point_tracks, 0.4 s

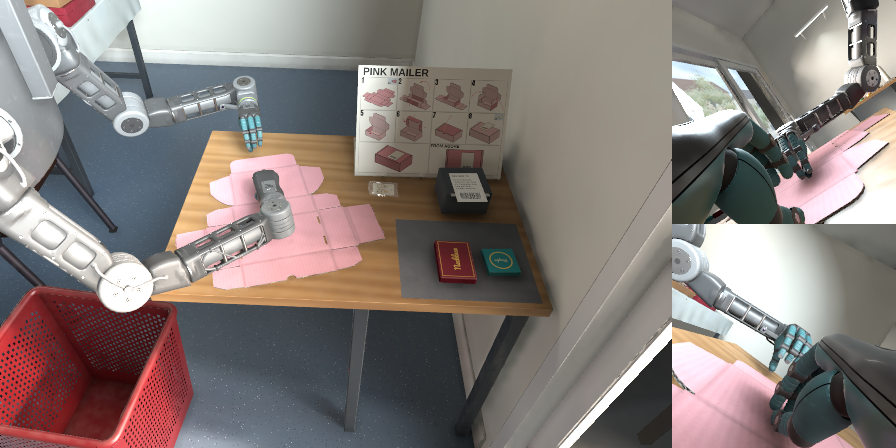R -202 -89 1297, -18 11 98, -18 -98 8, 0, tips 17 45 122, 24 58 125, 6 59 126, -10 40 66. L -251 -229 1399, 16 99 -2, -18 4 98, 30, tips 15 -24 124, 21 -69 125, 4 -70 125, -12 -70 122. Base. Camera 861, 2 -72 -70
0: (261.9, 181.3, 1.180)
1: (261.1, 193.6, 1.296)
2: (259.9, 186.4, 1.298)
3: (0.017, 0.045, 0.122)
4: (0.024, 0.058, 0.125)
5: (0.006, 0.059, 0.126)
6: (-0.010, 0.040, 0.066)
10: (243.0, 104.6, 1.400)
11: (249.3, 146.6, 1.423)
12: (249.4, 143.1, 1.374)
13: (0.015, -0.024, 0.124)
14: (0.021, -0.069, 0.125)
15: (0.004, -0.070, 0.125)
16: (-0.012, -0.070, 0.122)
base: (0.000, 0.000, 0.000)

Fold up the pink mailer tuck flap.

0: (261.6, 185.6, 1.192)
1: (261.2, 200.3, 1.308)
2: (259.1, 188.0, 1.311)
3: (0.014, 0.028, 0.126)
6: (-0.009, 0.040, 0.066)
10: (242.9, 107.9, 1.404)
11: (249.1, 149.8, 1.427)
12: (249.2, 146.5, 1.378)
13: (0.015, -0.024, 0.125)
